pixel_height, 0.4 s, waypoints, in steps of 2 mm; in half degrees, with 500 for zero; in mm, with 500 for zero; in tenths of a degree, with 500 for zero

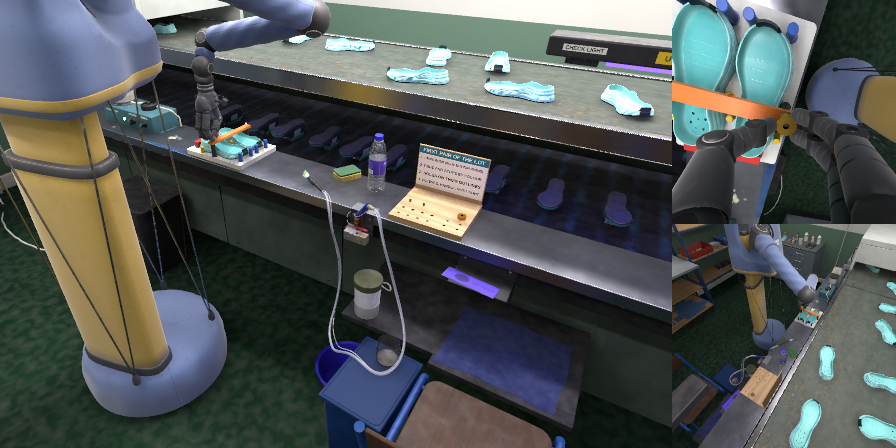R -490 698 1699, -2 100 0, -34 0 -94, 17, tips 0 -20 176, 15 19 178, -15 19 178. Base. Camera 1562, 0 55 83, 100 -1 0

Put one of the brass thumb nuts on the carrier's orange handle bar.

R211134432499590500485t500507497i500494498m500495499 B500500500
